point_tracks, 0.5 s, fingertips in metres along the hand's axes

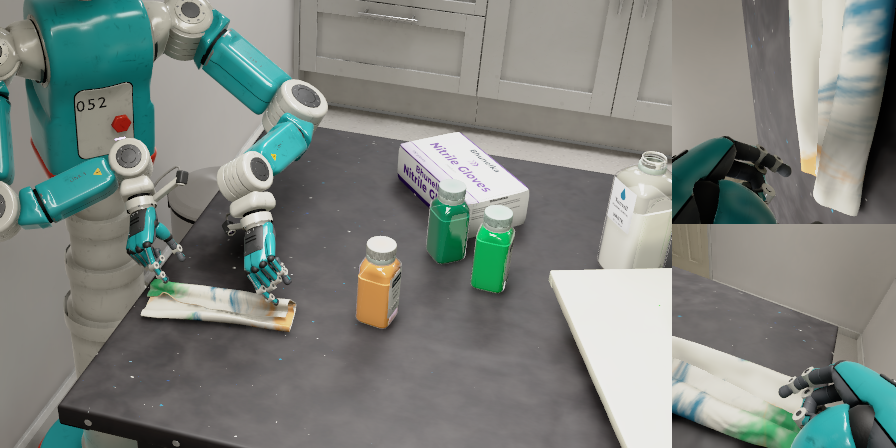R -232 61 1451, 56 77 30, -32 54 -78, 28, tips 10 5 82, 10 57 83, 4 29 49, -6 26 43, -14 26 39. L -77 90 1415, 57 76 31, 32 -55 77, 23, tips 10 -8 82, 10 -53 83, 4 -29 49, -6 -26 43, -14 -26 39. Camera 888, 3 -84 -54
0: (117.7, 200.0, 1.415)
1: (178.4, 256.4, 1.470)
2: (163.4, 275.8, 1.432)
3 thumb: (0.010, 0.005, 0.082)
4 index: (0.010, 0.057, 0.083)
5 middle: (0.004, 0.029, 0.049)
6 ring: (-0.006, 0.026, 0.043)
7 little: (-0.014, 0.026, 0.039)
10: (225.9, 222.2, 1.378)
11: (284.4, 279.1, 1.432)
12: (273.1, 298.0, 1.398)
13 thumb: (0.010, -0.008, 0.082)
14 index: (0.010, -0.053, 0.083)
15 middle: (0.004, -0.029, 0.049)
16 ring: (-0.006, -0.026, 0.043)
17 little: (-0.014, -0.026, 0.039)

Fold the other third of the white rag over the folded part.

0: (114.5, 202.6, 1.412)
1: (174.6, 259.4, 1.466)
2: (163.3, 275.7, 1.434)
3 thumb: (0.010, 0.010, 0.082)
4 index: (0.010, 0.051, 0.083)
5 middle: (0.004, 0.029, 0.048)
10: (226.8, 222.5, 1.376)
11: (280.8, 283.6, 1.426)
12: (275.0, 294.6, 1.406)
13 thumb: (0.011, -0.026, 0.079)
14 index: (0.011, -0.036, 0.080)
15 middle: (0.004, -0.029, 0.048)
16 ring: (-0.006, -0.027, 0.042)
17 little: (-0.014, -0.026, 0.038)
